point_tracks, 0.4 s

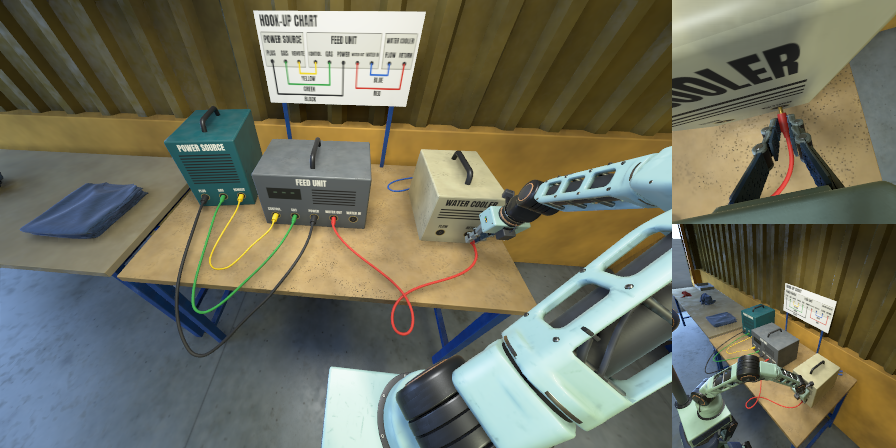R 474 50 770, 2 39 92, 100 6 -4, 15. Base. Camera 662, 0 -69 -72
0: (495.2, 223.9, 0.659)
1: (467.8, 237.1, 0.770)
2: (478.1, 237.7, 0.769)
base: (0.000, 0.000, 0.000)

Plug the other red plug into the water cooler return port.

0: (493.5, 220.9, 0.668)
1: (468.8, 234.4, 0.779)
2: (474.7, 234.7, 0.778)
